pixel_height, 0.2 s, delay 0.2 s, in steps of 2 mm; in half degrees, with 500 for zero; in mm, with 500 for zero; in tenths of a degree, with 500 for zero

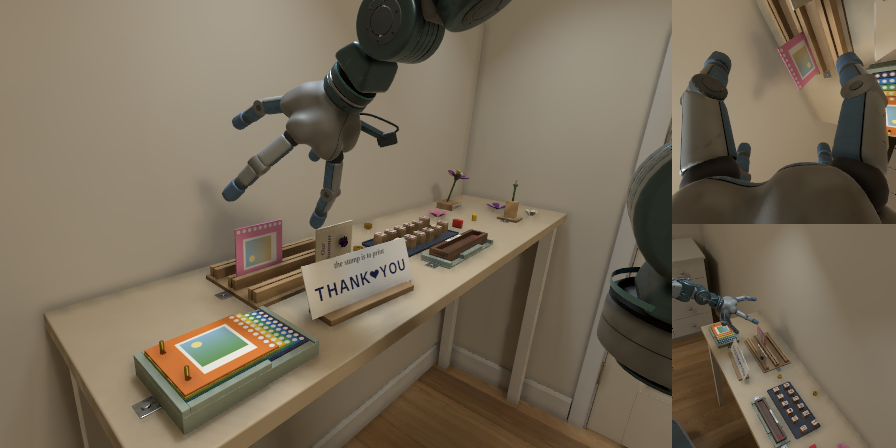R -80 85 557, -55 66 51, -53 19 -82, 160, tips 0 -94 157, 93 0 158, 0 93 158, -94 0 157. Base. Camera 1106, 1 29 96, 100 -4 0

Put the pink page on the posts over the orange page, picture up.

R278170508543479501500t500501501i500500500m500500500r500500501
